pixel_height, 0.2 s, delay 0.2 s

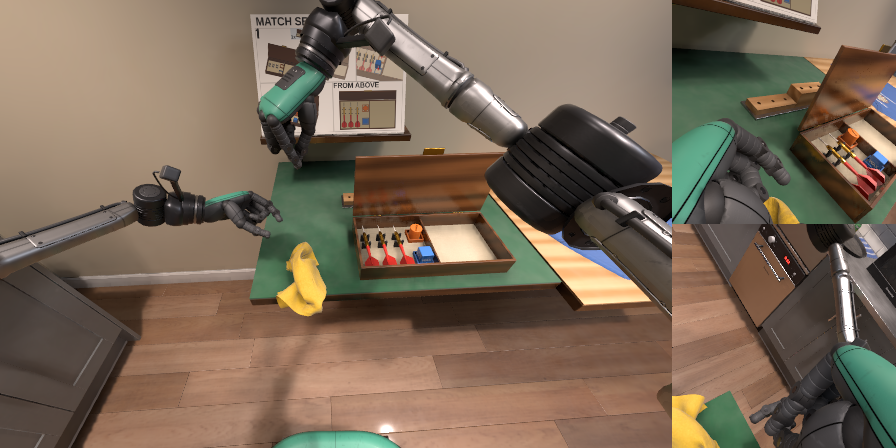R -69 207 365, 0 100 1, -83 0 -56, 0, tips 9 41 122, 19 44 123, 6 44 67, -10 42 60, -22 40 54. L -143 374 384, 81 49 -31, -36 0 -93, 21, tips 15 -21 124, 15 -72 125, 6 -43 74, -10 -40 66, -21 -39 60. Base. Head 0 39. Camera 512, 0 69 72, 100 0 0

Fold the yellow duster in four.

R301158296500500500501t504499501i499503501m500500500r500500500l500500500 L273224135500503500501t500500500i500500500m500500499r500501500l500500500 B500500500
